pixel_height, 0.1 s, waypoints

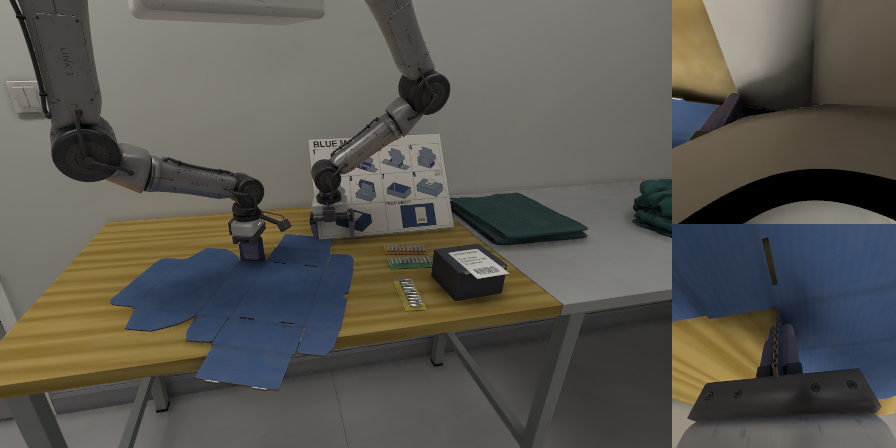R -219 454 854, 1 100 1, -15 1 -99, 2. L -9 450 981, 11 99 10, 99 -11 -9, 94. Base. Camera 480, 0 40 92, 100 1 0

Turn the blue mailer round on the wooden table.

R242260015494499509498 L340231024498501500500 B500500500
